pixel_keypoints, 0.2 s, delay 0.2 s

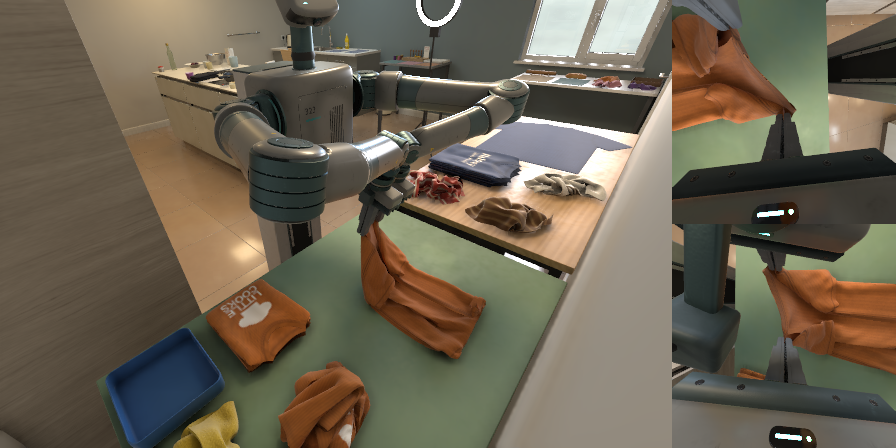R 76 16 862, -16 69 71, 70 58 -41, 2. L 139 -25 999, -17 68 72, -70 -59 40, 2. Base. Camera 699, -4 -82 -57

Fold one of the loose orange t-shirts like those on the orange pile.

R523478569511515564515520569 L542462556529496552531500557 B500500500
